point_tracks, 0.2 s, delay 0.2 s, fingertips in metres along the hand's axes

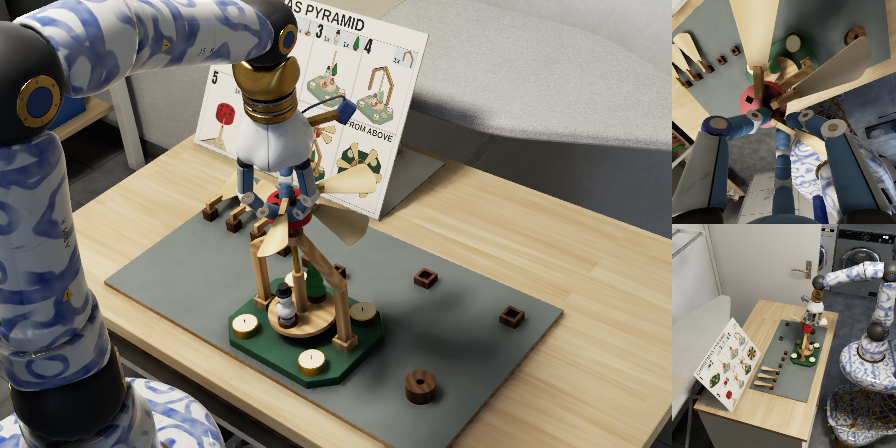R -65 -20 1182, 5 72 69, -11 69 -72, 16, tips 0 -25 147, 11 5 145, -9 4 145. Base. Camera 959, -8 -78 -61
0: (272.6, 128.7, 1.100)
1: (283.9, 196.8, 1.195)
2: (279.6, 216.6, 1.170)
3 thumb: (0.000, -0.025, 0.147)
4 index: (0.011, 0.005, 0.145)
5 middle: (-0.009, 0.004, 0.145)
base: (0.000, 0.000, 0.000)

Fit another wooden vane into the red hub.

0: (273.1, 128.9, 1.099)
1: (284.1, 197.8, 1.193)
2: (280.3, 216.0, 1.170)
3 thumb: (0.000, -0.026, 0.147)
4 index: (0.010, 0.005, 0.144)
5 middle: (-0.008, 0.004, 0.144)
